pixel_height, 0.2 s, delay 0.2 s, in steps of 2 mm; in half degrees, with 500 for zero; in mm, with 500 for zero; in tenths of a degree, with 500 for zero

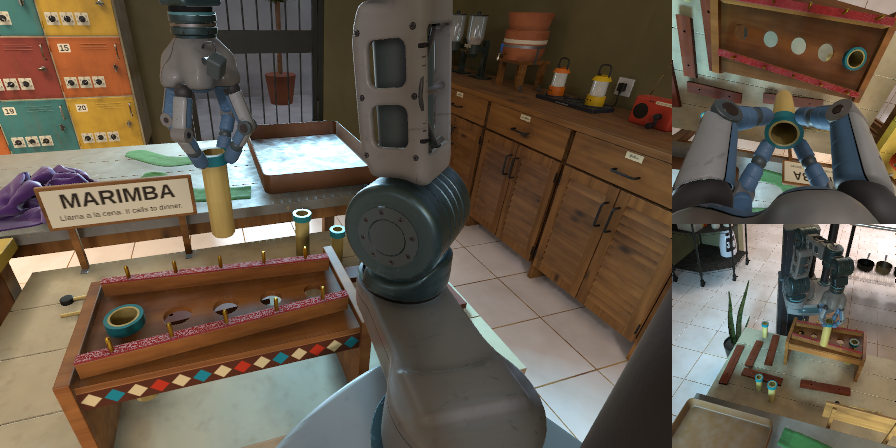R -186 202 575, 0 100 1, -96 0 27, 43, tips 0 -31 156, 31 0 157, 0 31 157, -31 0 157. Base. Camera 1302, 1 49 87, 100 -2 0

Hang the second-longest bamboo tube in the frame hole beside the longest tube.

R165158560499492500485t500510497i484500494m500484494r516500494 B500500500
